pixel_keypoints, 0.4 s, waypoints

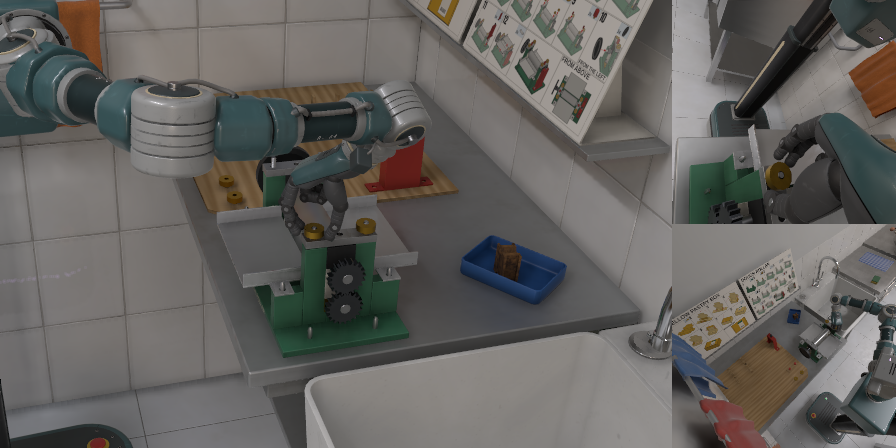R -32 6 1381, -6 86 51, -94 -22 25, 33, tips 15 22 125, 24 71 126, 6 71 125, -10 40 66, -22 39 59. Base. Camera 1739, 6 -86 -51

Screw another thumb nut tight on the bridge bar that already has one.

R480395499495501511458511486t500500500i500500500r500500500l500500500 B500500500
